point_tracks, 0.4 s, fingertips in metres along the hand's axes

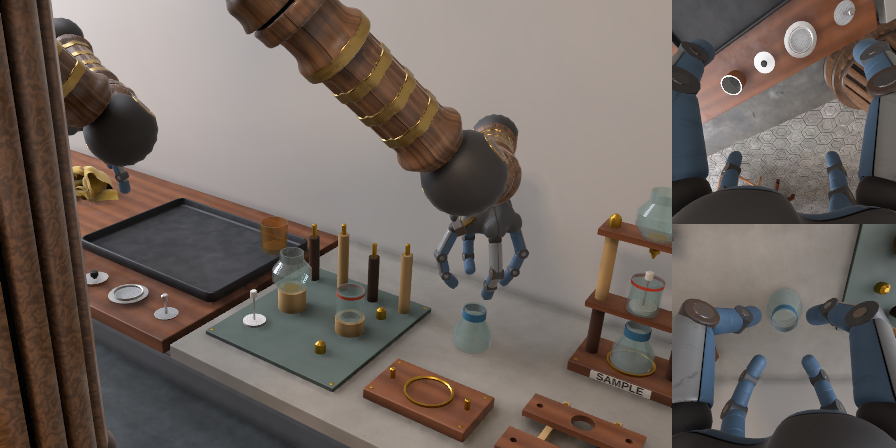R 274 104 1449, -2 91 41, -15 -41 90, 80, tips 0 -50 179, 50 0 179, 0 50 179, -50 0 179. L -531 -95 1555, -2 91 41, 94 16 -31, 195, tips 0 110 179, 110 0 179, 0 -110 179, -110 0 179. Base. Camera 1592, 2 -91 -41
0: (484.2, 220.0, 1.400)
1: (486.3, 289.6, 1.404)
2: (469.5, 265.0, 1.494)
3 thumb: (0.000, -0.050, 0.179)
4 index: (0.050, 0.000, 0.179)
5 middle: (0.000, 0.050, 0.179)
6 ring: (-0.050, 0.000, 0.179)
10: (70.8, 120.7, 1.506)
11: (122.2, 184.5, 1.522)
12: (35.4, 169.7, 1.588)
13 thumb: (0.000, 0.110, 0.179)
14 index: (0.110, 0.000, 0.179)
15 middle: (0.000, -0.110, 0.179)
16 ring: (-0.110, 0.000, 0.179)
base: (0.000, 0.000, 0.000)

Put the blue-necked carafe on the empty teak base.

0: (483.5, 221.6, 1.402)
1: (485.7, 291.2, 1.406)
2: (468.8, 266.5, 1.496)
3 thumb: (0.000, -0.049, 0.179)
10: (70.8, 122.8, 1.508)
11: (122.1, 186.6, 1.523)
12: (35.4, 171.7, 1.590)
